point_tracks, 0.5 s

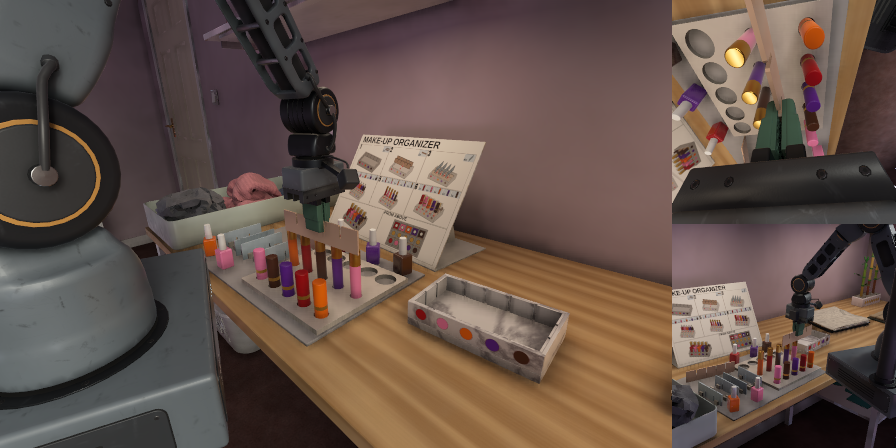R -33 -2 606, 5 94 33, -71 27 -65, 2. Base. Camera 358, -5 -94 -33
0: (311.5, 153.6, 0.566)
1: (320.8, 220.4, 0.614)
2: (311.5, 223.7, 0.599)
base: (0.000, 0.000, 0.000)

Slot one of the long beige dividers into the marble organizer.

0: (388.1, 144.8, 0.524)
1: (391.9, 217.7, 0.569)
2: (384.5, 220.9, 0.556)
